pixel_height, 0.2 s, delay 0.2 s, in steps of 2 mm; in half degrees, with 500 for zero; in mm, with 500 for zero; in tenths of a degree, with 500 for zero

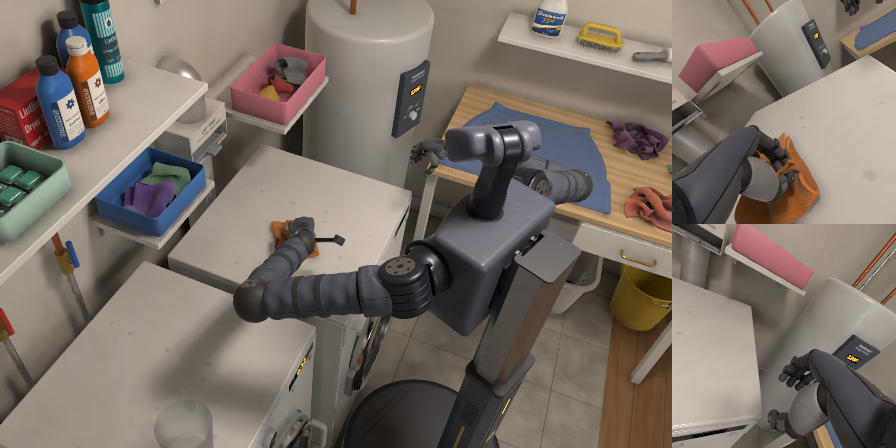R 339 1238 1499, -24 97 8, -58 -21 79, 42, tips 15 19 124, 21 75 125, 4 75 125, -13 76 122, -27 78 109. L -5 1345 1258, 5 96 29, 7 29 -95, 5, tips 16 -39 123, 21 -58 125, 4 -58 125, -13 -54 122, -27 -55 109. Base. Camera 2224, 4 71 70, 100 -6 0

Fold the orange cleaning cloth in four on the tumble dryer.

R419166493500500500501t500500500i500500500m500500500r500500500l500500500 L307228453510496503495t500494498i500505498m500502499r500500500l500500500 B500500500
